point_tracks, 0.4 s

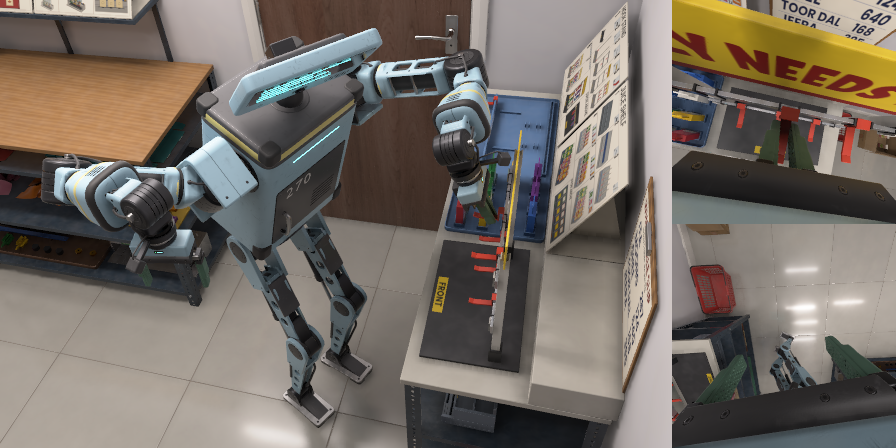R -319 111 1377, 9 71 70, -99 -1 14, 110. L 354 -19 1578, 50 69 52, -26 69 -67, 13. Base. Camera 1448, -10 -71 -70
0: (159.4, 236.9, 1.293)
1: (206.9, 279.2, 1.368)
2: (144.6, 278.0, 1.386)
10: (468.7, 176.5, 1.515)
11: (488.7, 219.6, 1.567)
12: (490.3, 209.8, 1.589)
base: (0.000, 0.000, 0.000)

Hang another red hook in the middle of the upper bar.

0: (159.3, 236.9, 1.293)
1: (206.8, 279.1, 1.368)
2: (144.5, 277.9, 1.386)
10: (473.4, 178.0, 1.515)
11: (493.5, 219.1, 1.571)
12: (494.4, 213.1, 1.584)
